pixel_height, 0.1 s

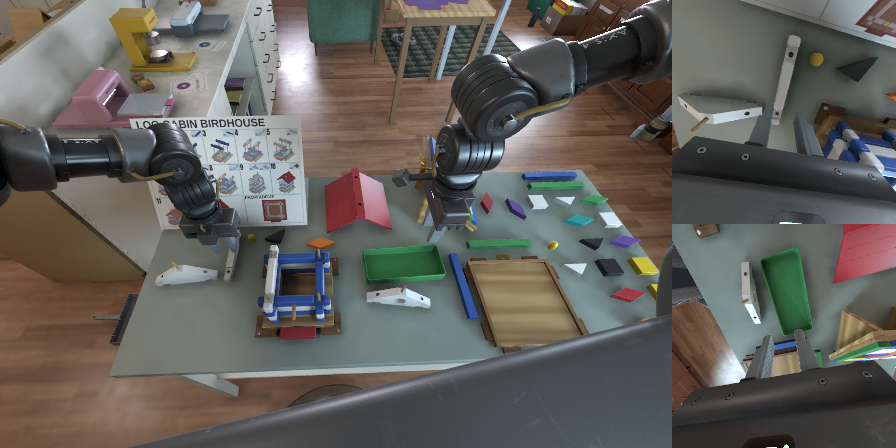R 195 487 341, 0 100 0, -4 0 100, 30. L -270 603 370, 1 100 -1, 100 -1 4, 30. Base. Head -12 54. Camera 690, 0 81 59, 100 0 0

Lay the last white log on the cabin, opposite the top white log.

R430228202 L221245075501500500500 B500500500
